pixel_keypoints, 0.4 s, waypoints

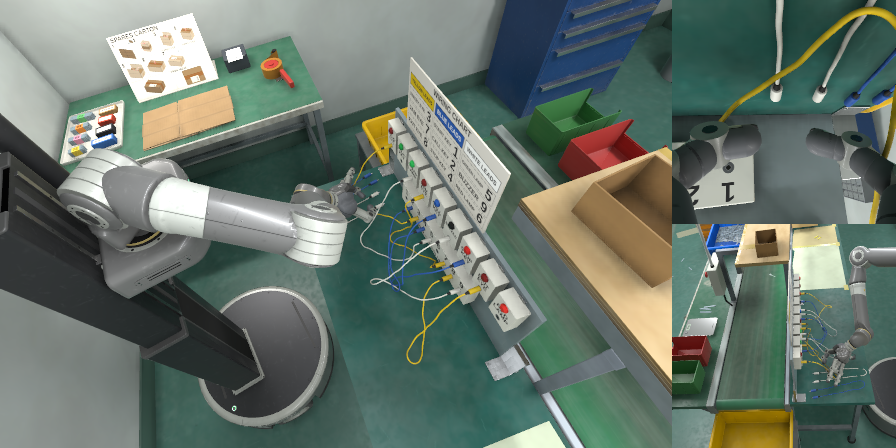R 110 -78 1197, 70 -3 71, -48 -76 43, 34, tips 0 -30 158, 30 125 157, 0 28 160, -30 125 157. Base. Camera 1781, -13 -54 -83

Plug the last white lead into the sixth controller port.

R512465511538477510529457513t500500500i500500500m500500500r500500501 B500500500
